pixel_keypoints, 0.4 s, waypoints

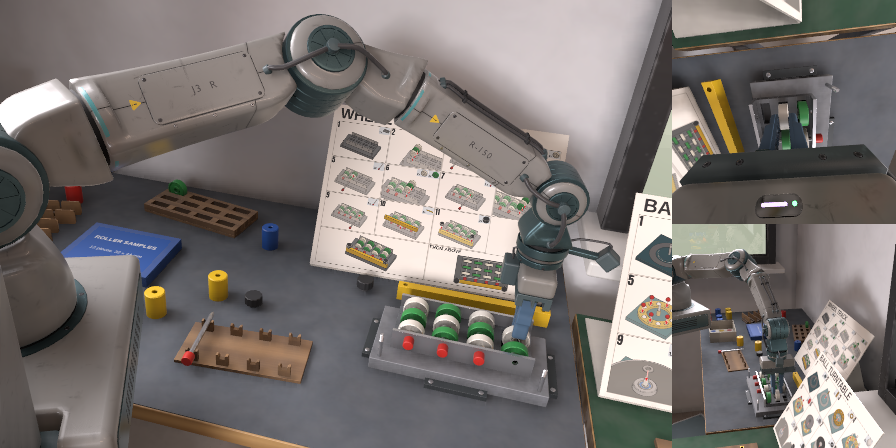R 275 152 934, -6 86 50, -25 47 -84, 13. Base. Camera 648, 7 -87 -50

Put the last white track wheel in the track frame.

R699553502681645499681662505 B500500500
